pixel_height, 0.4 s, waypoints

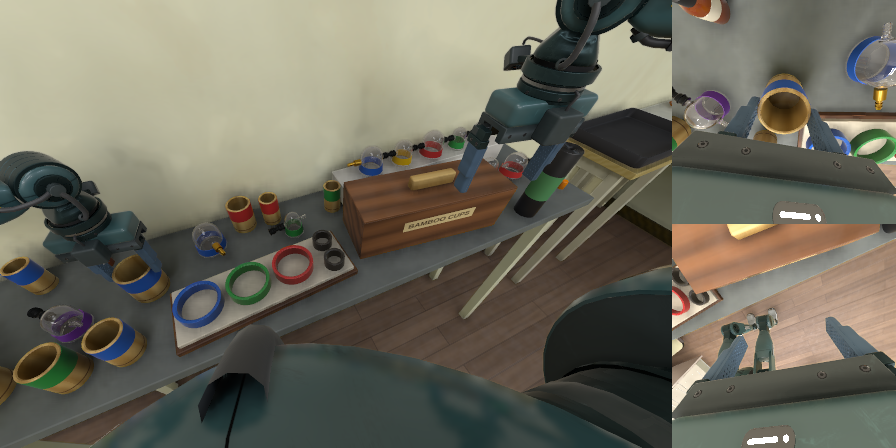R 243 241 318, 0 100 0, 97 0 24, 110. L -379 419 270, 0 100 0, 96 0 27, 66. Base. Camera 493, 0 74 68, 100 0 0

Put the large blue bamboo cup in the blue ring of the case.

R497176252500500500500 L106241160500500500495 B500500500
